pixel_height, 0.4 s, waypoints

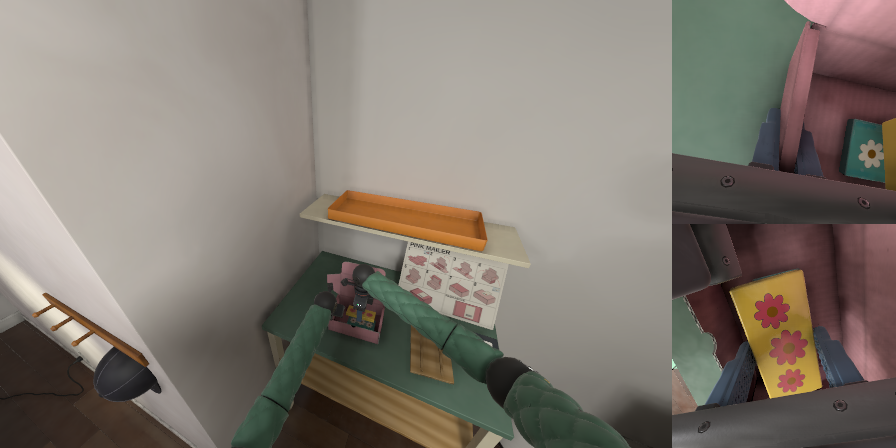R 106 827 664, 0 100 -1, 32 1 95, 56. L -8 884 712, 16 86 49, 95 0 -31, 9. Base. Camera 909, 0 51 86, 100 0 0

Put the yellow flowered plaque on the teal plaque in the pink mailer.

R360319031501500500490 L333312021502500499491 B500500500
